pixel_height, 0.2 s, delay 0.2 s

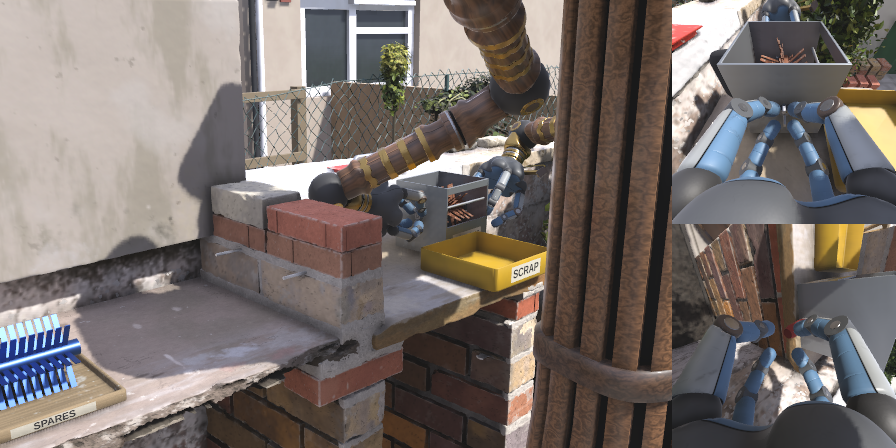R 376 447 1773, -48 64 -60, -87 -42 24, 43, tips 0 -32 179, 32 0 178, 0 31 179, -32 0 179. L 171 400 1573, 67 35 66, 67 -66 -33, 22, tips 0 21 178, 21 0 179, 0 -21 179, -21 0 179. Base. Camera 488, 0 25 97, 100 1 0

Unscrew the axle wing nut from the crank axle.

R483218030498500499500t500500500i500500500m500500500r500500500 L412216088500500500501t500501501i500500500m501500499r500500500 B500500500
